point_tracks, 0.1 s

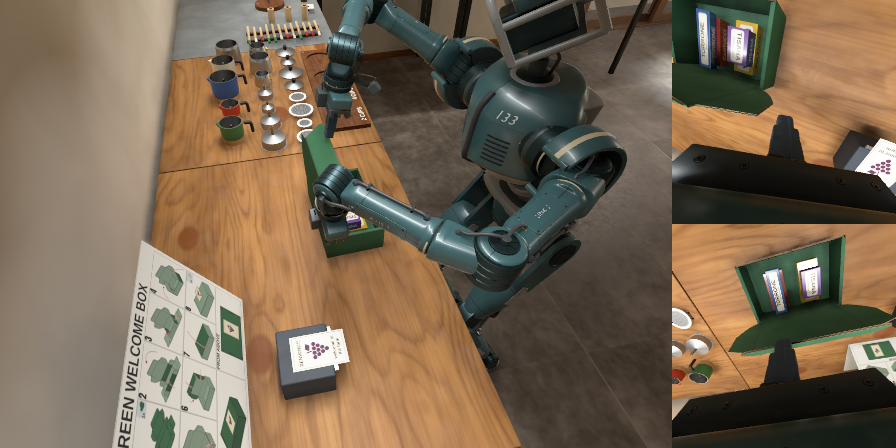R -17 -226 1072, -16 70 69, 24 71 -66, 0. L -13 27 970, -4 47 88, 23 87 -44, 0. Base. Camera 1685, -2 -68 -73
0: (336.2, 86.2, 0.989)
1: (327.3, 128.8, 1.079)
2: (329.1, 133.4, 1.065)
10: (331.1, 208.6, 0.864)
11: (330.1, 239.2, 0.966)
12: (328.1, 231.3, 0.975)
base: (0.000, 0.000, 0.000)

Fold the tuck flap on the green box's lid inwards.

0: (348.1, 92.5, 1.006)
1: (334.3, 133.5, 1.093)
2: (336.2, 138.2, 1.080)
10: (330.9, 208.6, 0.864)
11: (330.0, 239.3, 0.966)
12: (327.9, 231.4, 0.975)
base: (0.000, 0.000, 0.001)
